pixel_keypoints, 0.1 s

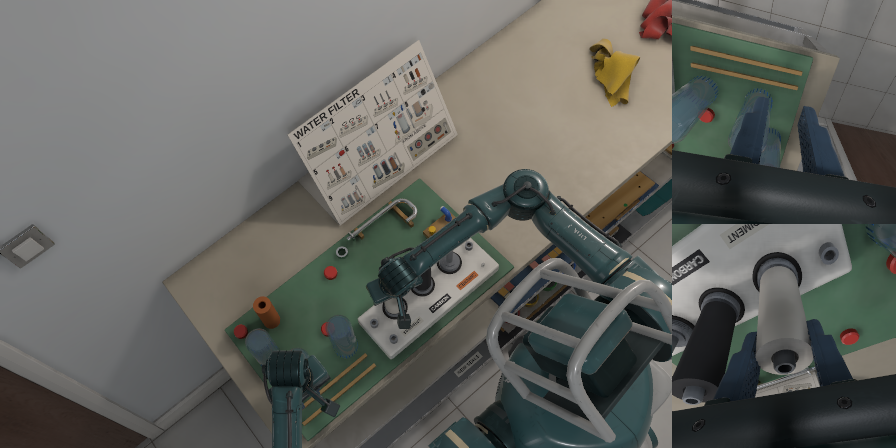R 125 149 1520, 2 22 97, -91 41 -7, 40. L -57 345 1344, 13 46 88, -78 60 -20, 28. Base. Camera 2393, -13 -46 -88

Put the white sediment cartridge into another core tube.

R557586502564590501544604502 L460732501 B500500500
